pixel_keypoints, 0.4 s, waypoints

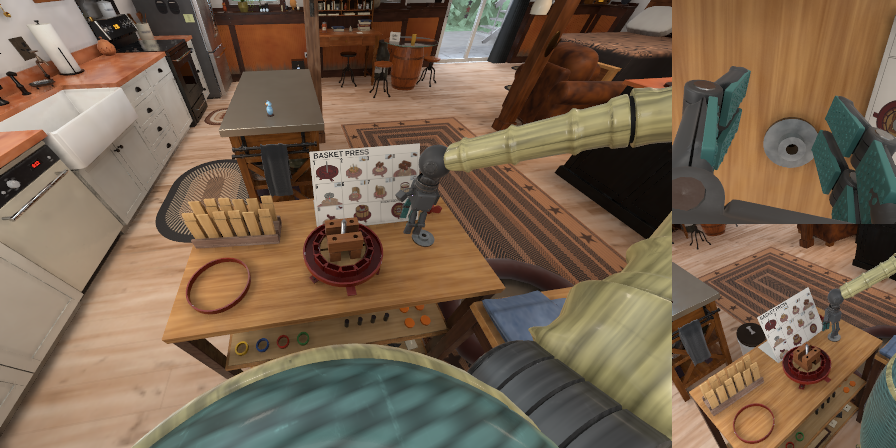R 250 -7 798, -7 69 72, 2 -72 69, 62. Base. Camera 704, 0 -69 -72

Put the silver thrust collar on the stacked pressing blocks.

R599463590591513584587489578
